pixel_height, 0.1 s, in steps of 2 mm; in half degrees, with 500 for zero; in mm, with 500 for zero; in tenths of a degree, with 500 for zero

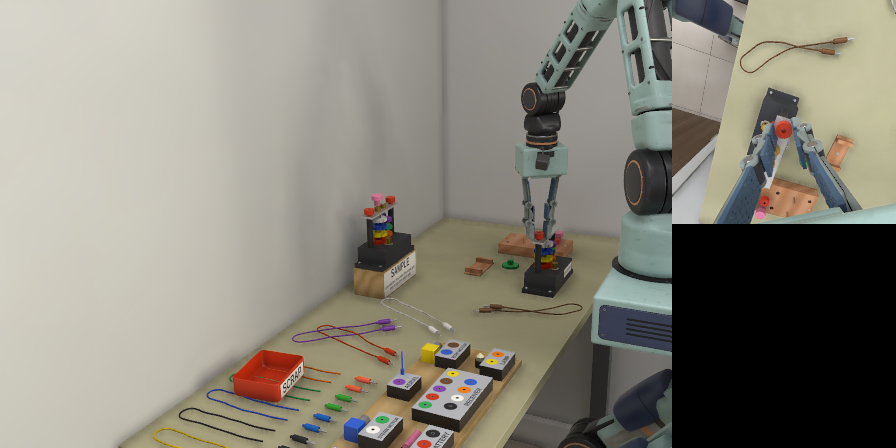R 408 551 1609, 0 100 0, -100 0 -6, 23. Base. Camera 1358, -1 31 95, 100 5 0

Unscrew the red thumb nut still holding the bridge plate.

R538227405501541500512
